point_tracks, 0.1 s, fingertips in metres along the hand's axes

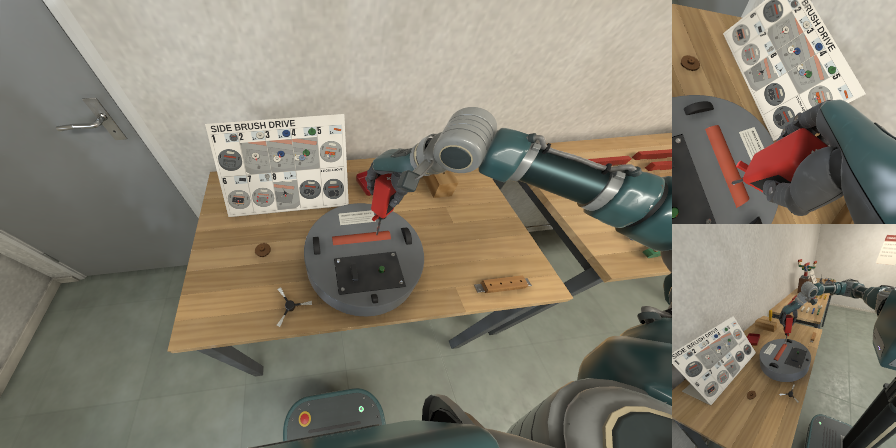R 108 -64 579, 1 57 82, -69 -59 42, 36, tips 15 21 124, 21 72 126, 4 73 126, -12 70 122, -28 68 110. Base. Camera 1492, 0 -59 -81
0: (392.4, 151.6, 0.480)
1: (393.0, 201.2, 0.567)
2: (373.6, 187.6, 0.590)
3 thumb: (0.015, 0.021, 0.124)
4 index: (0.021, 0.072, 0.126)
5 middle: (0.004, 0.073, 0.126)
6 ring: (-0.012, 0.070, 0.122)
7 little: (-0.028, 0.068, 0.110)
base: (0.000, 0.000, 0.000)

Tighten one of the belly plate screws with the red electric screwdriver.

0: (378.3, 169.1, 0.453)
1: (379.3, 215.8, 0.543)
2: (362.8, 206.6, 0.558)
3 thumb: (0.016, 0.050, 0.115)
4 index: (0.020, 0.055, 0.122)
5 middle: (0.004, 0.066, 0.123)
6 ring: (-0.012, 0.066, 0.121)
